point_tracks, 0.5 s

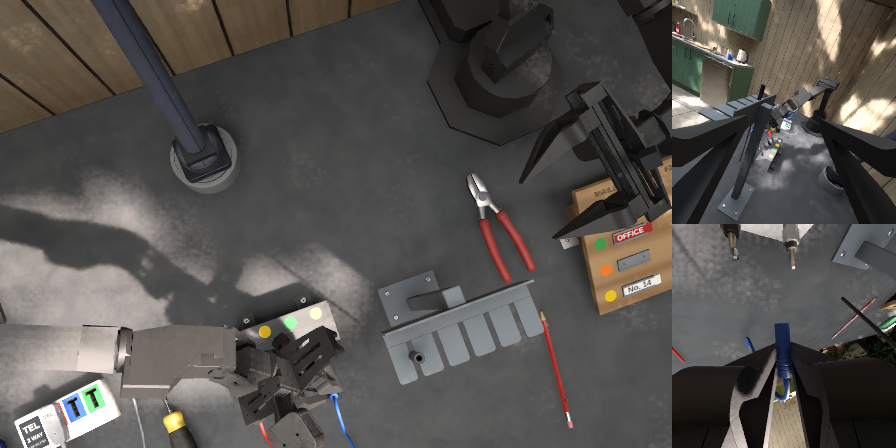R -1 219 787, 60 39 69, 71 -65 -25, 7. L 209 -20 597, -82 57 -4, -55 -81 -19, 66. Camera 916, 1 -15 -99
0: (272.0, 369.6, 0.704)
1: (326.7, 395.9, 0.790)
2: (341.3, 383.9, 0.783)
10: (641.1, 134.7, 0.602)
11: (523.5, 167.1, 0.589)
12: (565.6, 237.7, 0.605)

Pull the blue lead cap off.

0: (276.9, 351.3, 0.722)
1: (331.3, 374.9, 0.810)
2: (341.8, 365.9, 0.805)
10: (641.1, 134.9, 0.602)
11: (523.5, 167.3, 0.589)
12: (565.7, 237.8, 0.605)
